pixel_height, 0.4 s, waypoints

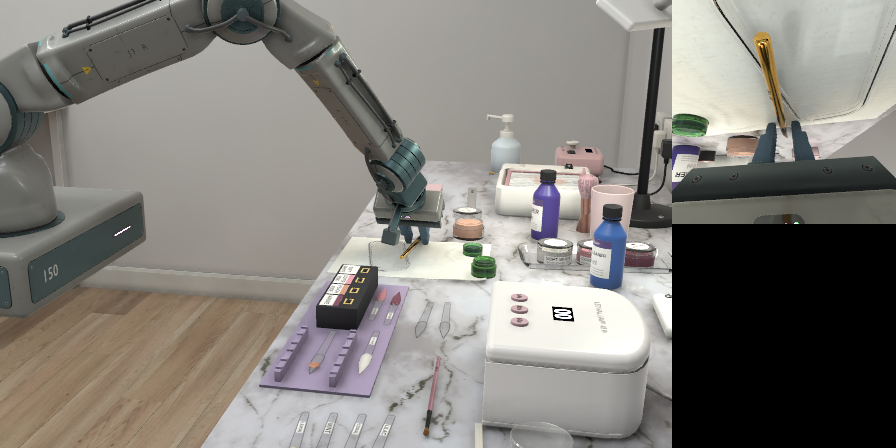R 142 423 1361, 22 73 65, -95 1 31, 19. Base. Camera 440, 0 28 96, 100 1 0

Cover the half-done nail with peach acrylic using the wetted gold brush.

R416235016500500500496 B500500500
